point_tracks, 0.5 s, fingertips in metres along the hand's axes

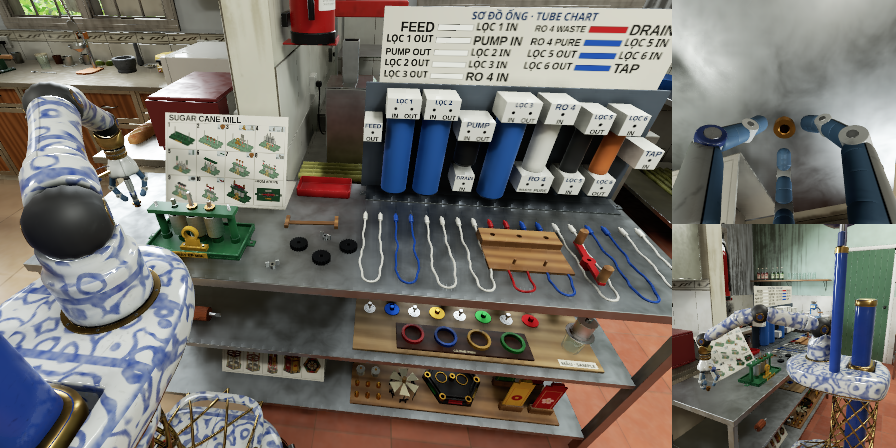R -676 -91 1152, 1 80 60, -57 -49 66, 44, tips 0 -30 147, 26 15 147, -26 15 147. Base. Camera 649, 0 -80 -59
0: (120.0, 163.6, 1.080)
1: (135.3, 200.2, 1.130)
2: (131.9, 191.9, 1.173)
3 thumb: (0.000, -0.030, 0.147)
4 index: (0.026, 0.015, 0.147)
5 middle: (-0.026, 0.015, 0.147)
base: (0.000, 0.000, 0.000)

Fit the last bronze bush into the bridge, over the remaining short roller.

0: (122.0, 167.7, 1.089)
1: (136.8, 203.9, 1.139)
2: (133.6, 195.5, 1.181)
3 thumb: (0.000, -0.029, 0.147)
4 index: (0.026, 0.014, 0.147)
